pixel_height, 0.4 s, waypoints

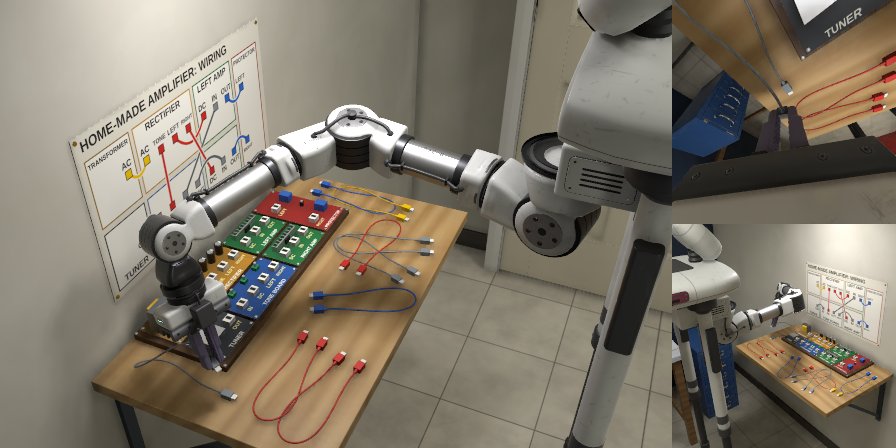R -230 866 811, 22 95 -22, 72 -1 70, 13. Base. Camera 959, -2 59 81, 100 3 0

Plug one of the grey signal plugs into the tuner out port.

R214327116532542521487
